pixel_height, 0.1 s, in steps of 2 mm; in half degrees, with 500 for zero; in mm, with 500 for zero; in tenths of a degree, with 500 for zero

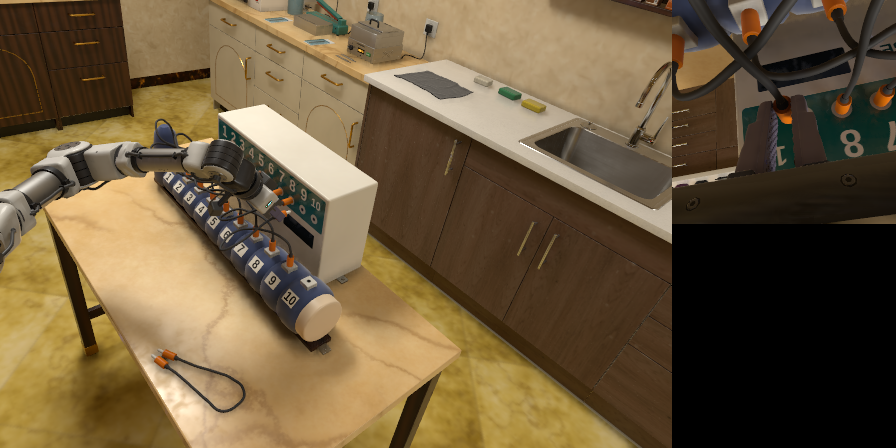R -52 656 899, 46 79 41, -66 -1 75, 13. Base. Camera 1687, 8 59 80, 99 -13 0

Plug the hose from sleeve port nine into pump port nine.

R276213506501501500487 B500500500
